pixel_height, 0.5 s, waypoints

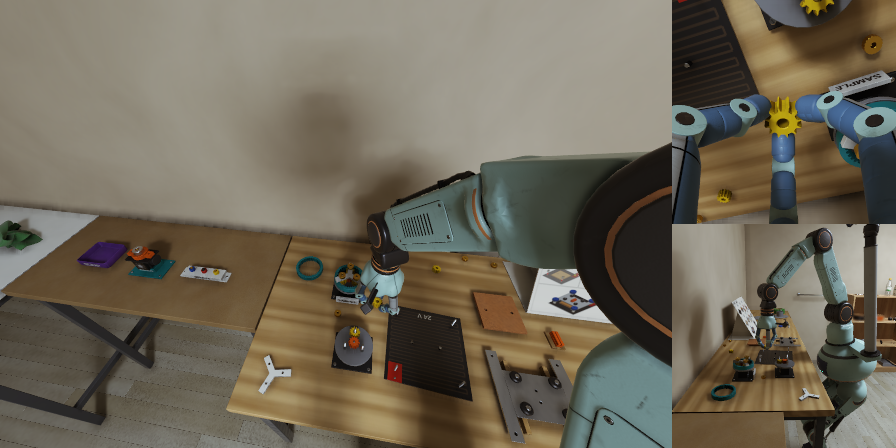R 103 550 314, 1 100 1, -52 -1 85, 20, tips 0 -19 145, 15 9 146, -15 8 146. Base. Camera 669, 0 68 74, 100 0 0

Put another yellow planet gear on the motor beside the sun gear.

R346334118499463501485t500511495i484493492m515492492
